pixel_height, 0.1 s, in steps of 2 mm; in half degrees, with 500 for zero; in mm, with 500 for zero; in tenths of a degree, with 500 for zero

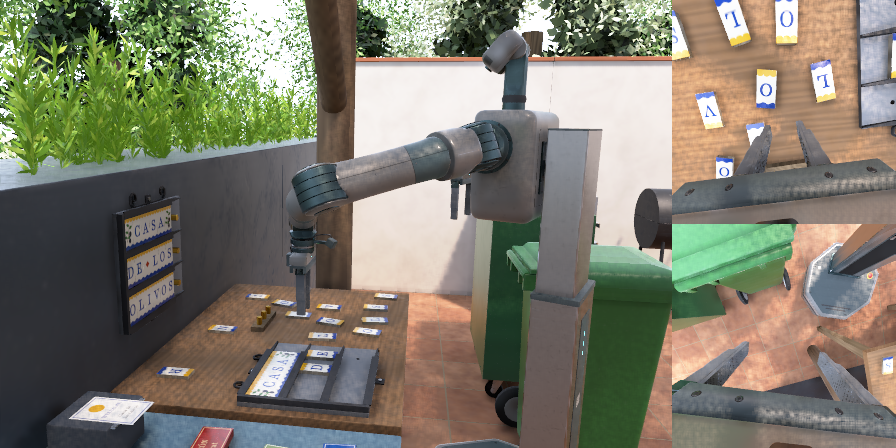R 482 331 2051, 0 100 0, -56 0 -83, 128. L -86 515 1482, 1 100 0, -16 0 -99, 46. Base. Camera 1367, 0 18 98, 100 -1 0

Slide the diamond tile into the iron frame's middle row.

R460213518 L299302424500501501500 B500500500
